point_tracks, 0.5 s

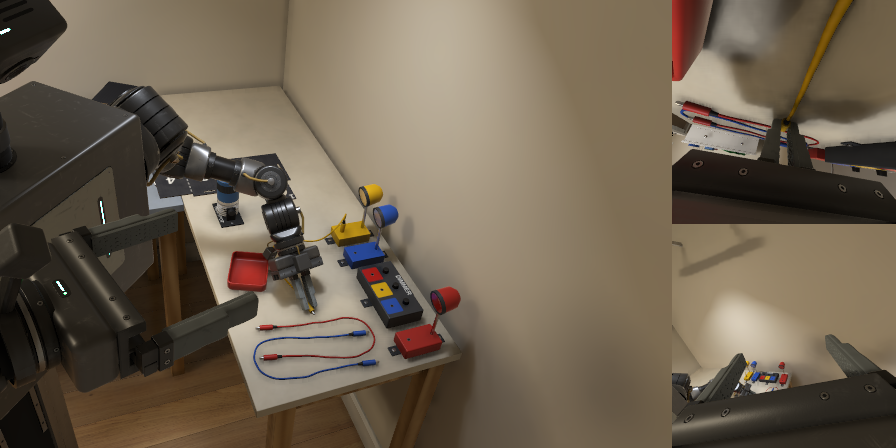R -110 32 483, 75 -29 60, 65 53 -54, 110. L -62 180 1360, 30 95 2, 83 -27 49, 11. Base. Camera 1022, 12 -76 -63
0: (44.1, 320.0, 0.411)
1: (159.3, 219.3, 0.519)
2: (244.2, 312.0, 0.448)
10: (291.4, 251.9, 1.358)
11: (313.3, 300.0, 1.368)
12: (301.8, 304.6, 1.353)
base: (0.000, 0.000, 0.000)

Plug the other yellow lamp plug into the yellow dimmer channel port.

0: (45.3, 319.7, 0.412)
1: (160.2, 219.2, 0.519)
2: (245.2, 311.8, 0.448)
10: (292.4, 239.1, 1.330)
11: (313.7, 288.3, 1.343)
12: (307.0, 291.5, 1.330)
